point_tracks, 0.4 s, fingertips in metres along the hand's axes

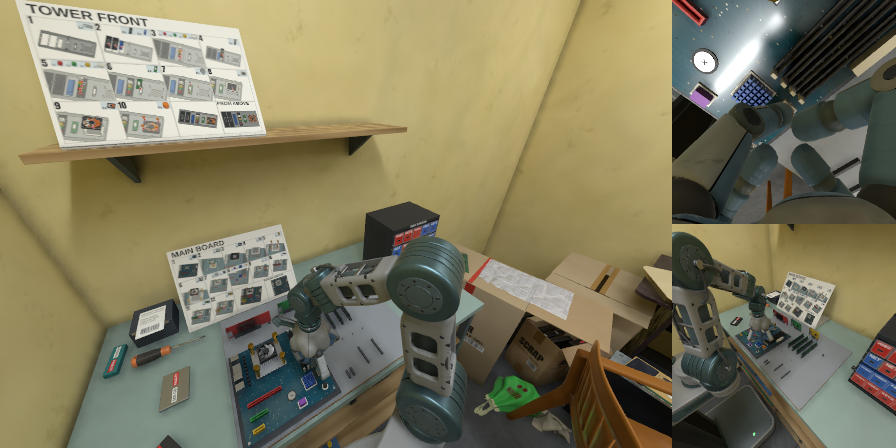R -67 392 649, 0 88 48, 86 -24 44, 4, tips 0 -2 159, 20 0 124, 0 21 125, -21 0 124. Base. Camera 739, 0 -88 -48
0: (309.6, 331.9, 0.591)
1: (307.9, 360.6, 0.643)
2: (315.6, 356.3, 0.654)
3 thumb: (0.000, -0.002, 0.159)
4 index: (0.020, 0.000, 0.124)
5 middle: (0.000, 0.021, 0.125)
6 ring: (-0.021, 0.000, 0.124)
base: (0.000, 0.000, 0.000)

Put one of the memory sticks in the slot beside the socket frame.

0: (315.3, 320.6, 0.619)
1: (313.6, 348.7, 0.672)
2: (320.2, 345.1, 0.682)
3 thumb: (0.000, 0.000, 0.158)
